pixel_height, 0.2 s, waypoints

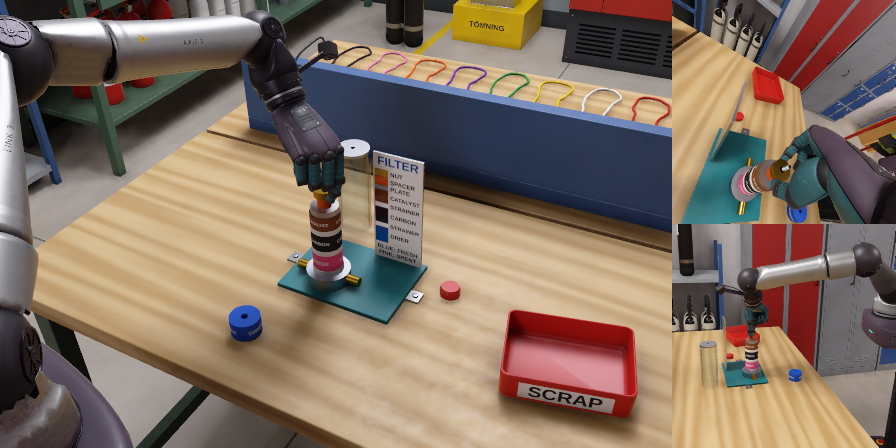R -47 583 895, -1 100 1, 61 1 -79, 13, tips 15 27 124, 16 65 125, 7 44 71, -10 40 63, -21 40 57. Base. Camera 762, -3 59 81, 100 5 0

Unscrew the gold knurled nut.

R322189180500423499487t502519494i503479493m500500498r500500498l501501498 B500500500
